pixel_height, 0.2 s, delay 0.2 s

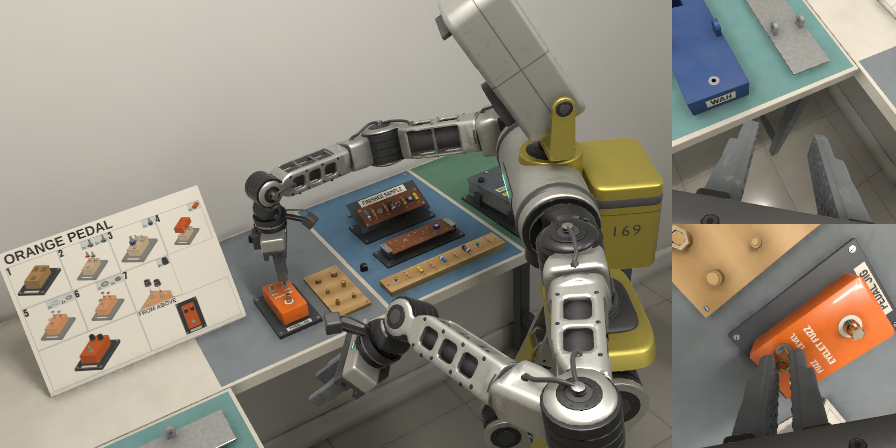R -239 901 1259, 0 100 0, 5 0 -100, 10. L -135 820 830, -72 68 14, 19 0 98, 39. Base. Camera 982, -7 53 84, 99 14 0

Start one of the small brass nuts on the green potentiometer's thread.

R282276072500500500497 L321386162 B500500500
